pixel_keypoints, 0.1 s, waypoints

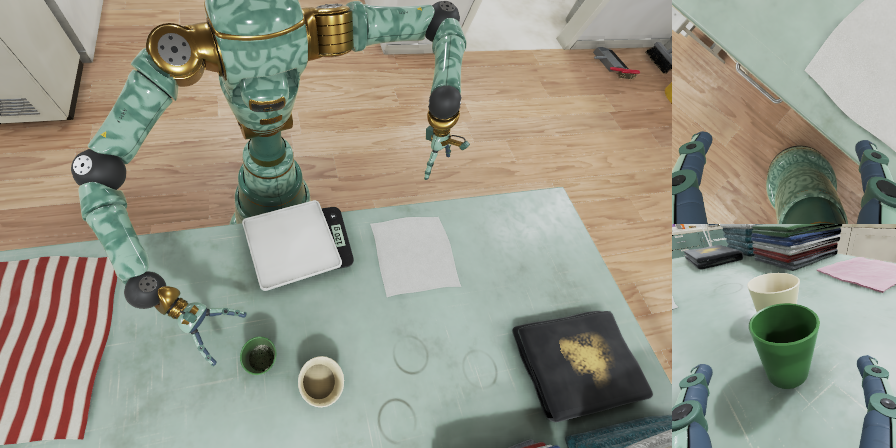R -210 219 640, 79 57 21, -45 78 -43, 83, tips 0 -50 96, 0 49 97. L 256 -148 830, 15 63 76, -67 63 -39, 83, tips 0 50 96, 0 -49 97. Camera 782, 11 -43 -89

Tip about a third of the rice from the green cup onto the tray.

R336618499406631499375704499t500500500i500499500 L604350500589429501611394500t500500500i500500500
